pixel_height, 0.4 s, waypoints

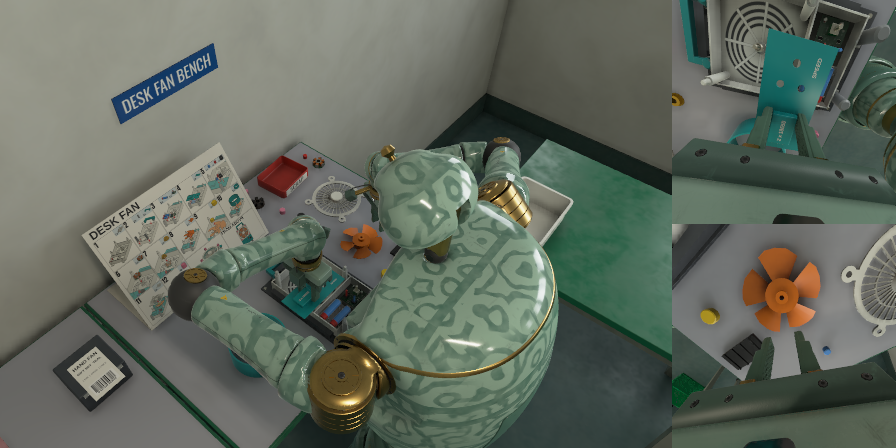R 118 1158 1005, 1 100 0, -46 0 89, 30. L -67 1109 744, -1 100 0, 77 0 -64, 33. Base. Camera 1231, 0 76 65, 100 0 0

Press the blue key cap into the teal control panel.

R387206052501513499500 L337291104500500499490 B500500500
